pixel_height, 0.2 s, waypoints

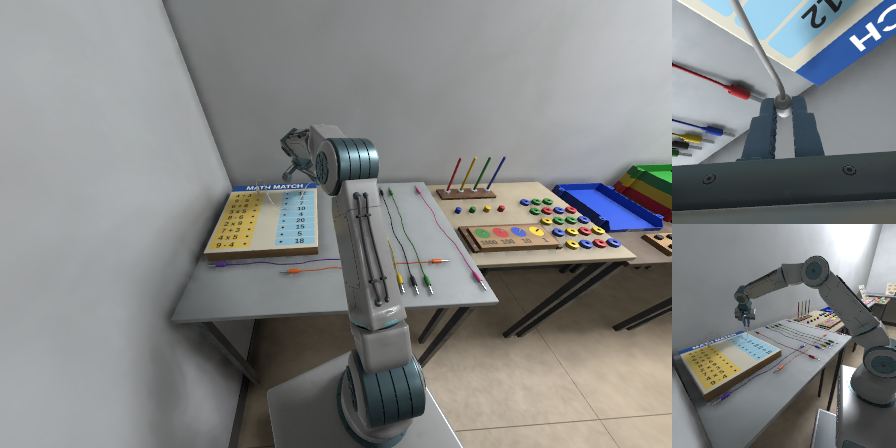R -82 482 780, 20 86 46, -80 -13 59, 13. Base. Head -23 43. Camera 587, 0 68 73, 100 0 0

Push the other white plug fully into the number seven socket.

R310179113485517524487 B500500500
